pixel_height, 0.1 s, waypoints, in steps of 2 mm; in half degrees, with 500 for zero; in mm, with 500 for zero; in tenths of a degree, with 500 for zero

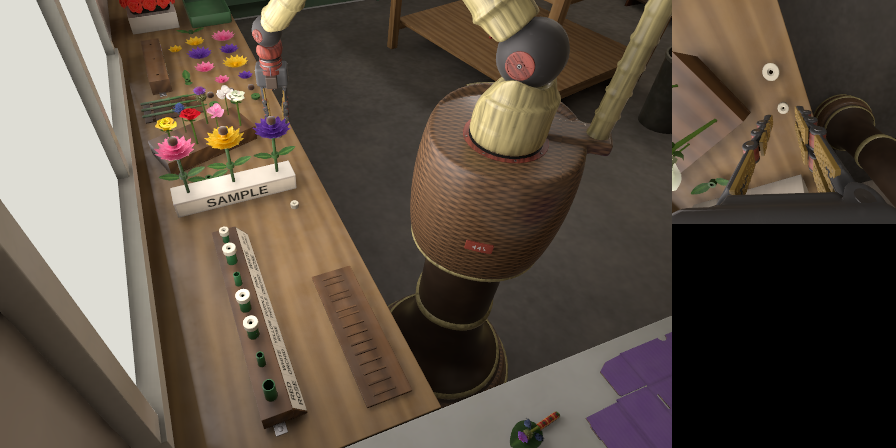R -185 847 1249, 1 100 0, 100 -1 5, 36. Base. Camera 1772, 0 73 68, 100 0 0

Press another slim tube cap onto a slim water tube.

R276116463499500500500 B500500500
